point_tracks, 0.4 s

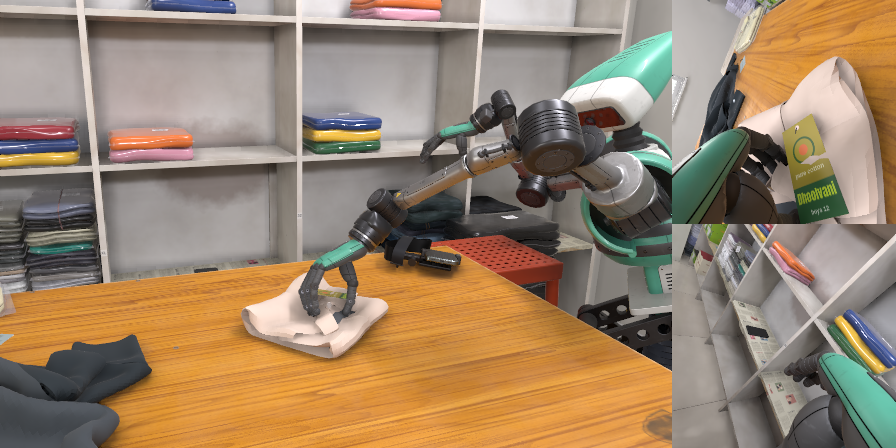R 295 -160 1624, -20 91 35, -89 -32 32, 96, tips 15 -12 123, 21 106 124, 4 106 125, -13 107 122, -28 104 102. L -11 163 1133, -2 100 -8, 100 2 7, 49, tips 14 -17 124, 20 -83 125, 4 -79 125, -12 -74 122, -27 -76 109. Camera 484, 1 -96 -27
0: (454.5, 121.6, 1.582)
1: (463.1, 170.5, 1.605)
2: (422.8, 158.4, 1.643)
3: (0.015, -0.012, 0.123)
4: (0.021, 0.106, 0.124)
5: (0.004, 0.106, 0.125)
6: (-0.013, 0.107, 0.122)
7: (-0.028, 0.104, 0.102)
10: (330.6, 245.4, 1.143)
11: (347.4, 308.5, 1.135)
12: (311.3, 308.0, 1.130)
13: (0.014, -0.017, 0.124)
14: (0.020, -0.083, 0.125)
15: (0.004, -0.079, 0.125)
16: (-0.012, -0.074, 0.122)
17: (-0.027, -0.076, 0.109)

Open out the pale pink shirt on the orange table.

0: (454.1, 121.7, 1.581)
1: (462.8, 170.6, 1.605)
2: (422.5, 158.5, 1.642)
10: (330.7, 249.6, 1.142)
11: (348.3, 312.5, 1.134)
12: (312.8, 312.6, 1.130)
13: (0.016, -0.016, 0.124)
14: (0.021, -0.078, 0.126)
